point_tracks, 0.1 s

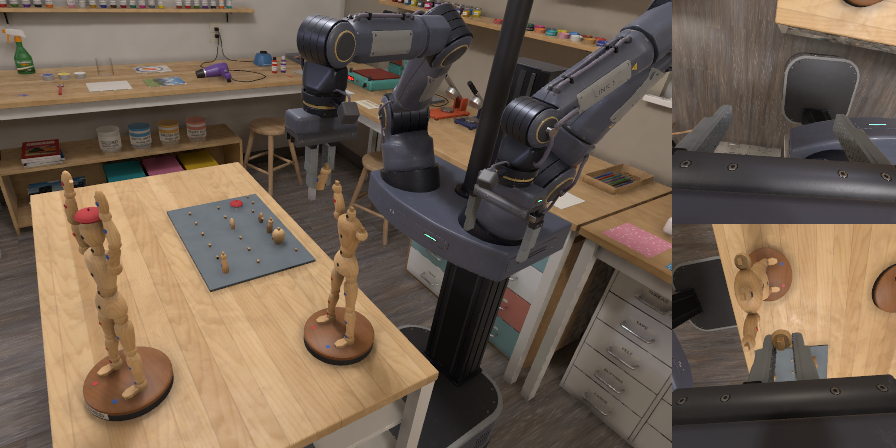R -30 -78 787, -7 85 52, -86 21 -47, 17. L 295 27 847, -7 85 52, -58 -46 67, 110. Base. Camera 707, 7 -85 -52
0: (321.7, 109.4, 0.725)
1: (327.0, 175.8, 0.796)
2: (308.2, 179.4, 0.779)
10: (511.6, 179.1, 0.784)
11: (466.8, 221.4, 0.890)
12: (524.1, 255.2, 0.803)
base: (0.000, 0.000, 0.000)

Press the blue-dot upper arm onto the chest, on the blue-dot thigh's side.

0: (348.3, 117.9, 0.707)
1: (347.2, 186.0, 0.774)
2: (337.1, 188.1, 0.765)
10: (511.6, 179.2, 0.784)
11: (466.9, 221.4, 0.890)
12: (524.1, 255.3, 0.803)
